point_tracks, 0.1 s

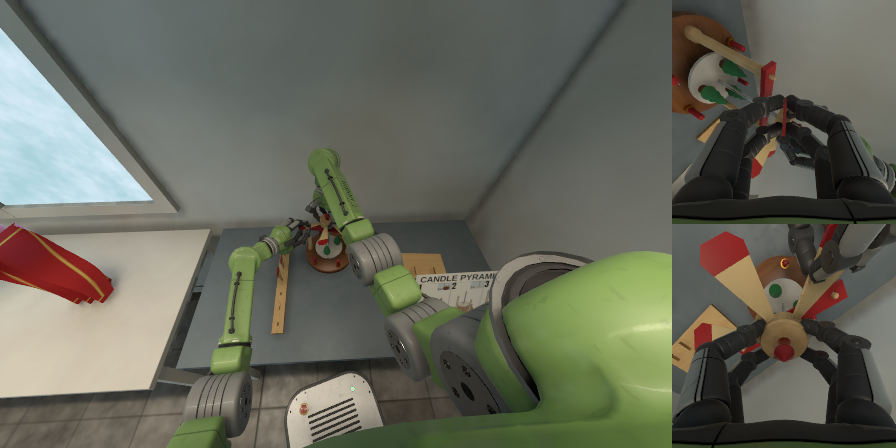R -31 -18 827, 1 61 79, -79 -49 38, 34, tips 18 -26 145, 18 25 145, -18 25 146, -18 -24 145. L -115 12 806, 53 -35 77, -10 -93 -36, 0, tips 18 7 146, 18 -6 146, -18 -7 146, -18 7 146. Base. Camera 862, 0 -63 -78
0: (325.3, 195.1, 0.733)
1: (332.4, 221.8, 0.817)
2: (321.0, 214.8, 0.838)
3: (0.018, -0.026, 0.145)
4: (0.018, 0.025, 0.145)
5: (-0.018, 0.025, 0.146)
6: (-0.018, -0.024, 0.145)
10: (279.0, 240.3, 0.713)
11: (302.6, 223.9, 0.802)
12: (303.5, 229.0, 0.809)
13: (0.018, 0.007, 0.146)
14: (0.018, -0.006, 0.146)
15: (-0.018, -0.007, 0.146)
16: (-0.018, 0.007, 0.146)
base: (0.000, 0.000, 0.000)

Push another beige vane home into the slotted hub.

0: (325.3, 195.0, 0.733)
1: (330.7, 220.8, 0.820)
2: (322.6, 215.7, 0.835)
3: (0.017, -0.002, 0.136)
4: (0.021, -0.010, 0.128)
5: (-0.015, -0.010, 0.131)
6: (-0.015, 0.011, 0.128)
10: (280.7, 239.8, 0.715)
11: (304.1, 223.5, 0.804)
12: (305.0, 228.6, 0.811)
13: (0.018, -0.006, 0.139)
14: (0.018, 0.014, 0.135)
15: (-0.018, 0.014, 0.135)
16: (-0.018, -0.014, 0.135)
